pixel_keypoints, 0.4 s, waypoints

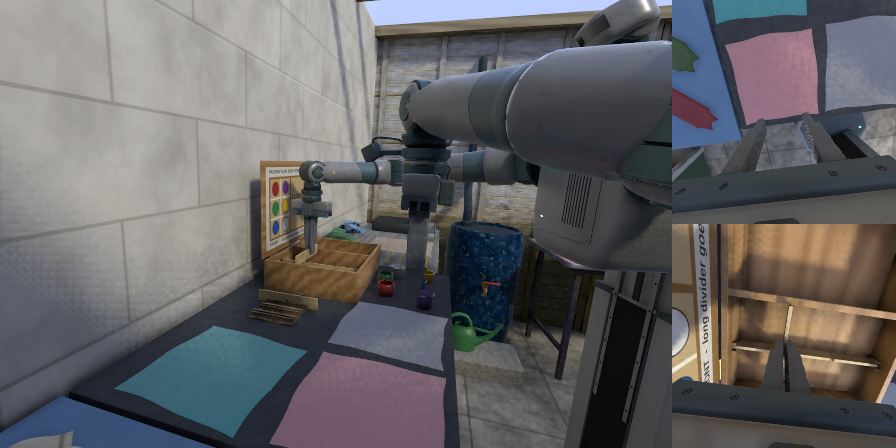R -87 87 1121, -5 98 18, 95 10 -29, 4. L 123 88 527, -4 98 19, 30 -17 94, 59. Base. Camera 409, 4 -98 -19

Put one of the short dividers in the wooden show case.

R474489502471542501474542503 L584469500 B500500500
